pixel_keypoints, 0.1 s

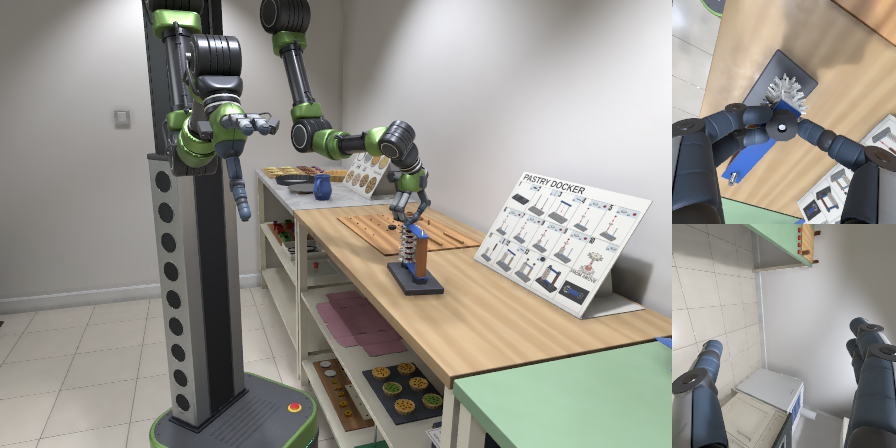R -125 -75 678, 40 65 -65, 21 -75 -62, 126, tips 0 -75 146, 12 74 147, -12 74 147. L 202 -5 1284, -2 96 26, 77 -15 62, 22, tips 0 20 130, 12 -19 131, -12 -20 131. Base. Camera 482, 1 -96 -26

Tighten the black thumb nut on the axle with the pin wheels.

R392357500i500500500m500500500 L575431500577495491568496510t500493496i500505497m500504498
